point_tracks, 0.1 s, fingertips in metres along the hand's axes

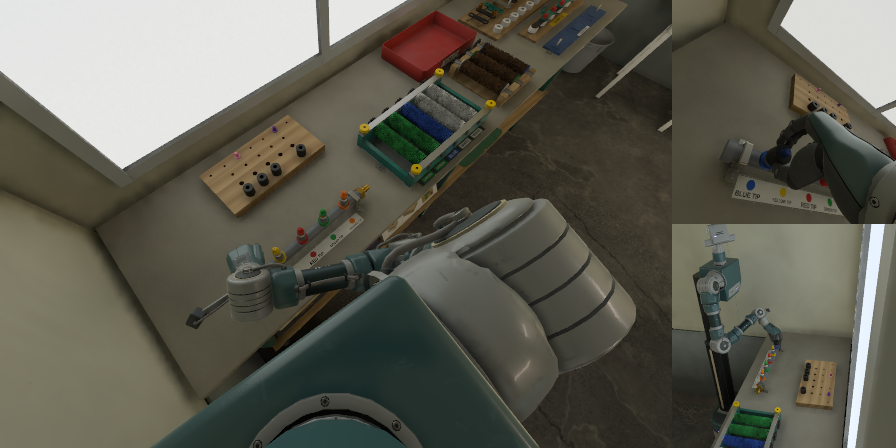R -211 120 652, -1 40 92, -52 -78 34, 25, tips 13 27 124, 23 67 125, 7 66 125, -10 43 56, -22 42 51. Base. Head -34 66. Camera 753, 0 -41 -91
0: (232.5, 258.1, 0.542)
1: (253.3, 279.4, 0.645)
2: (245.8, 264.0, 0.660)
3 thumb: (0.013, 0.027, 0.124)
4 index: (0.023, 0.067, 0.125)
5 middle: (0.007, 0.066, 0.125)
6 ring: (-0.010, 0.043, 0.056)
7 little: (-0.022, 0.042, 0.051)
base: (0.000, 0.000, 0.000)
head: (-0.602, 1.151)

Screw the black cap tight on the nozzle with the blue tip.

0: (232.0, 258.6, 0.542)
1: (251.3, 277.7, 0.647)
2: (247.9, 266.5, 0.658)
3 thumb: (0.016, 0.041, 0.120)
4 index: (0.023, 0.063, 0.124)
5 middle: (0.006, 0.060, 0.123)
6 ring: (-0.010, 0.044, 0.055)
